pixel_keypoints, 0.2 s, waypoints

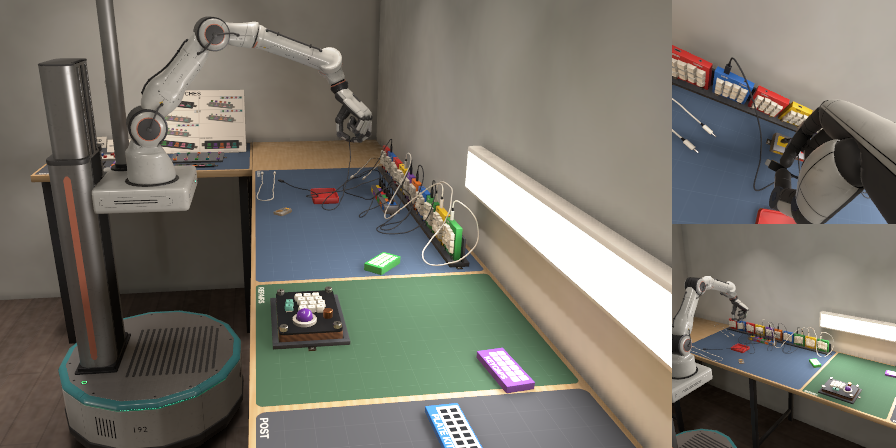R 51 -295 2172, -23 90 36, 96 26 -6, 0, tips 24 53 155, 26 78 156, 9 64 89, -15 61 79, -31 59 72. Base. Camera 659, 1 -94 -35

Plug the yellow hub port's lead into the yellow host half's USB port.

R521329500512377498518378499t503517491i502488494r500500500l501500500 B500500500
